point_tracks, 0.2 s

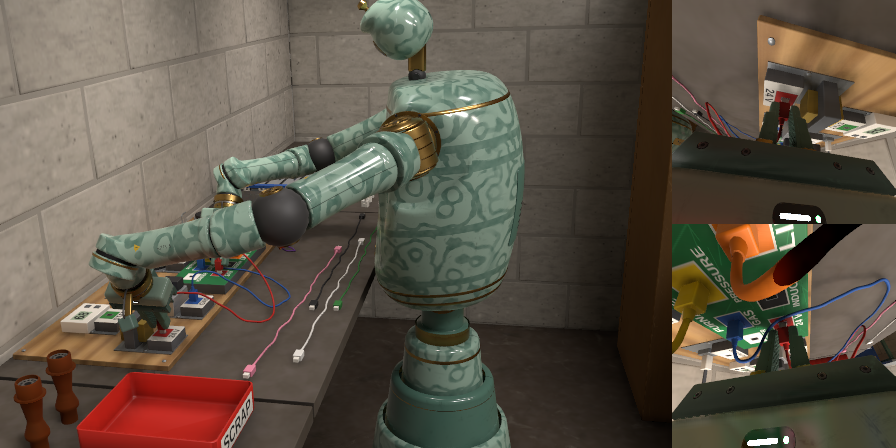R -267 85 1656, -9 96 -28, 97 3 -22, 15. L -334 183 1352, 14 62 78, -98 -4 21, 15. Base. Camera 641, -4 -95 -31
0: (226.0, 210.2, 1.689)
1: (212.0, 259.4, 1.659)
2: (226.1, 260.0, 1.652)
10: (135.1, 285.0, 1.259)
11: (149.3, 319.4, 1.355)
12: (166.4, 320.7, 1.348)
base: (0.000, 0.000, 0.000)

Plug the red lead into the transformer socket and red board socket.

0: (226.1, 213.3, 1.692)
1: (215.0, 262.5, 1.660)
2: (223.1, 262.9, 1.656)
10: (135.7, 289.2, 1.261)
11: (153.8, 323.2, 1.357)
12: (163.6, 323.9, 1.352)
